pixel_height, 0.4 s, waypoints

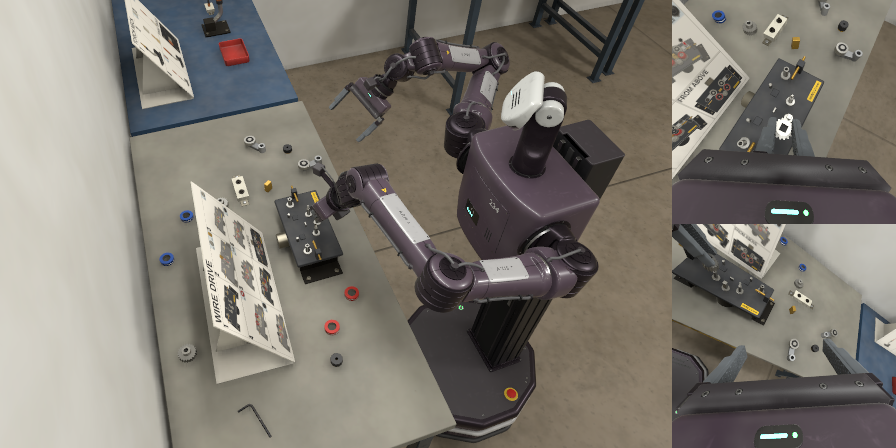R 28 980 1173, -66 73 -17, -64 -43 64, 110. L -46 1075 927, -39 82 42, 73 -1 69, 21. Base. Camera 1224, 0 77 63, 100 0 0

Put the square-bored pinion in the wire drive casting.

R346121245500500500500 L314206125501504501479 B500501500
